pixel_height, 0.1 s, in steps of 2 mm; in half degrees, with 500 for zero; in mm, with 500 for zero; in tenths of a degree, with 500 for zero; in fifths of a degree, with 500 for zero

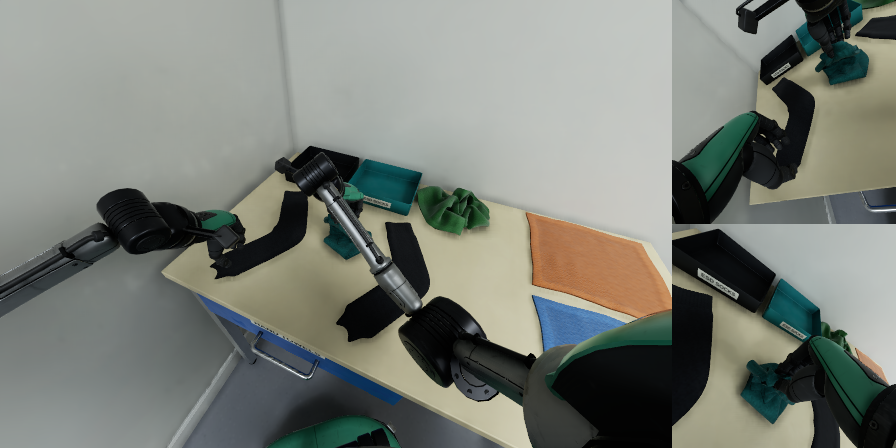R 18 437 462, 1 100 1, 55 -1 83, 0, tips 15 38 125, 22 52 126, 3 50 127, -13 47 122, -28 49 109. L -206 405 313, -1 100 2, -18 1 -98, 30, tips 15 -24 124, 21 -70 125, 4 -69 125, -12 -70 121, -28 -72 109. Base. Head -15 40. Camera 1331, 2 71 71, 100 -2 0

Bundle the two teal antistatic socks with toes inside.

R335220445503501498500t506542476i497474487m503486492r500501500l500501500 L231252463500500500499t499500500m500500500r500500500l500500500 B500500500
